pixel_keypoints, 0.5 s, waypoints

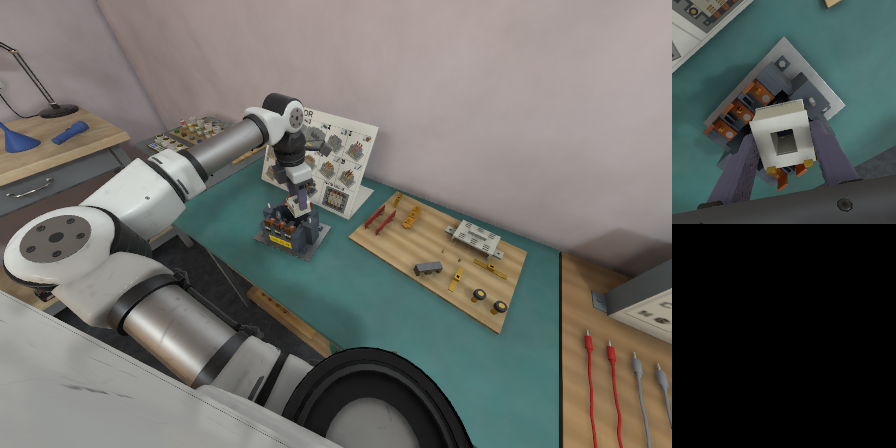R -103 -66 608, 0 68 73, 55 61 -57, 48. Base. Head 20 47. Camera 552, 0 -68 -73

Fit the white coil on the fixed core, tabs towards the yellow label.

R442412541442462517459472553 B500500500 E497499
